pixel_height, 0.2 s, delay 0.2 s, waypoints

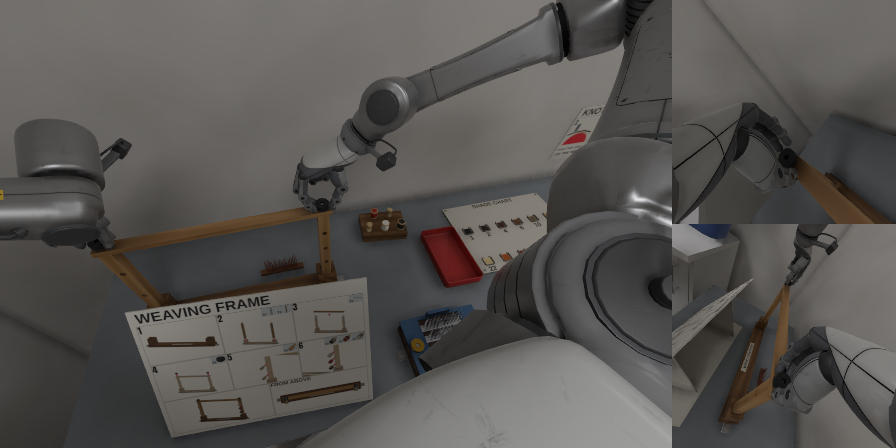R -29 427 427, -1 100 0, -100 -1 3, 22, tips 15 31 134, 26 67 135, 6 70 135, -11 46 60. L -436 424 330, 0 100 1, 99 0 -16, 35, tips 14 -25 134, 26 -77 136, 6 -76 135, -11 -43 71. Base. Head -34 49. Camera 735, 0 75 66, 100 0 0

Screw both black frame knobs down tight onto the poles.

R320202308500500500485t497522493i498495498m500490496r500499501 L095240309499454500500t500499500i500500500m500500500r500500500 B500500500
